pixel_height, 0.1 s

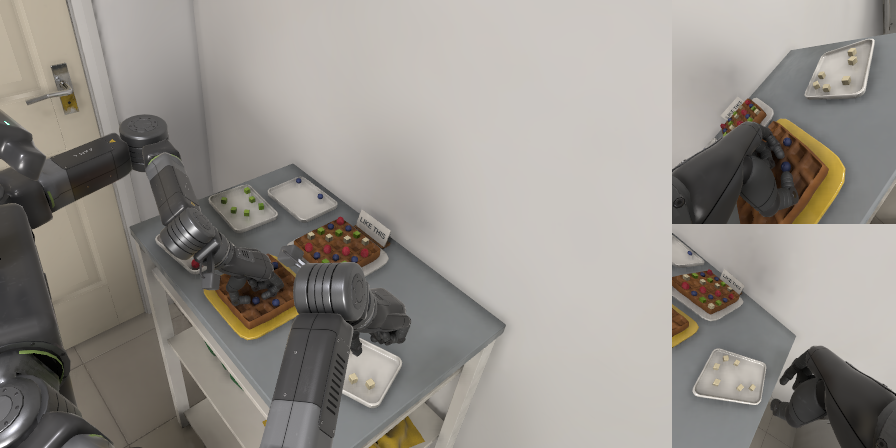R 88 654 515, -1 100 0, 74 0 67, 12, tips 15 27 125, 15 66 126, 6 44 74, -10 40 66, -22 39 60. L -110 798 720, 3 100 1, -94 4 -34, 11, tips 18 -27 106, 18 -64 108, 7 -43 71, -10 -41 63, -22 -40 57. Base. Camera 827, 4 63 77, 100 -6 0

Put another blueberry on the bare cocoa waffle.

R366340173500500500499t500500500i500500500m500500500r500500500l500500500 L258292038500491498499t500499500i500500500m500500501r500500501l500501501 B500500500
